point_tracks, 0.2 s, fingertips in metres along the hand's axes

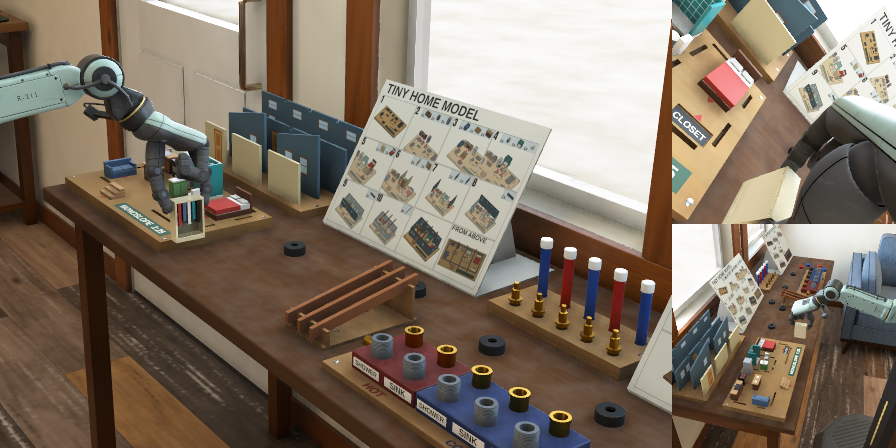R -262 -43 1878, 15 98 15, 83 -20 52, 33, tips 20 21 149, 19 91 150, 8 54 76, -14 51 67. Base. Camera 721, 2 -93 -36
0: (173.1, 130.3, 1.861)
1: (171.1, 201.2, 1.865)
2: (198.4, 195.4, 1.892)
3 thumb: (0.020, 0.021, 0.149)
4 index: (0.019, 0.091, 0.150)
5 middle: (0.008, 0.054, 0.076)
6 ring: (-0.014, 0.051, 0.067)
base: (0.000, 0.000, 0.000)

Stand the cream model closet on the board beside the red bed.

0: (170.0, 128.7, 1.865)
1: (175.3, 198.5, 1.875)
2: (192.9, 193.4, 1.899)
3 thumb: (0.020, 0.031, 0.148)
4 index: (0.021, 0.080, 0.149)
5 middle: (0.008, 0.055, 0.076)
